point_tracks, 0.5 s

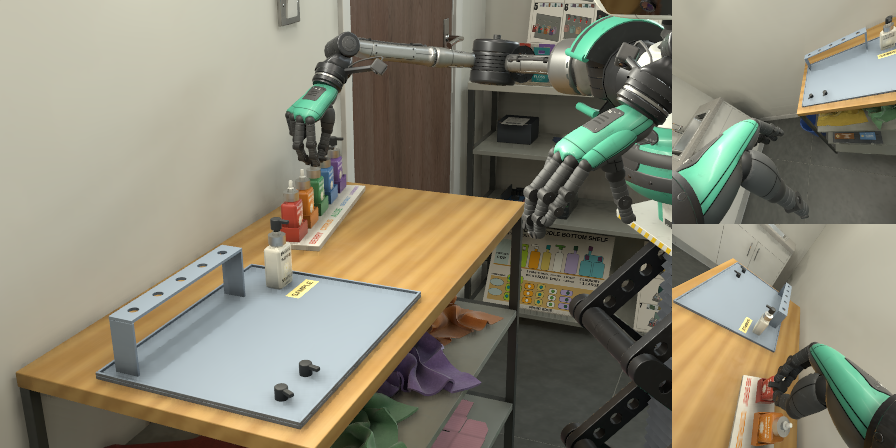R -39 -127 1711, 0 95 31, -60 25 -76, 10, tips 15 33 124, 24 57 126, 6 59 125, -10 43 56, -22 42 51. L 283 -7 1042, 3 94 35, 99 -9 14, 96, tips 15 12 123, 21 -106 124, 4 -106 125, -13 -107 122, -28 -104 102. Base. Camera 636, -3 -94 -34
0: (314.1, 93.8, 1.673)
1: (319.5, 154.9, 1.722)
2: (309.7, 157.9, 1.699)
3: (0.015, 0.033, 0.124)
4: (0.024, 0.057, 0.126)
5: (0.006, 0.059, 0.125)
6: (-0.010, 0.043, 0.056)
7: (-0.022, 0.042, 0.051)
10: (585.6, 116.0, 1.001)
11: (625.9, 213.0, 1.050)
12: (531.2, 221.4, 1.034)
13: (0.015, 0.012, 0.123)
14: (0.021, -0.106, 0.124)
15: (0.004, -0.106, 0.125)
16: (-0.013, -0.107, 0.122)
17: (-0.028, -0.104, 0.102)
base: (0.000, 0.000, 0.000)

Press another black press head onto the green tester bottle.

0: (312.5, 78.0, 1.780)
1: (316.0, 136.4, 1.825)
2: (310.1, 138.2, 1.809)
3: (0.017, 0.049, 0.119)
4: (0.022, 0.047, 0.122)
5: (0.005, 0.051, 0.122)
6: (-0.010, 0.044, 0.056)
10: (585.5, 116.2, 1.001)
11: (625.9, 213.1, 1.050)
12: (531.2, 221.5, 1.034)
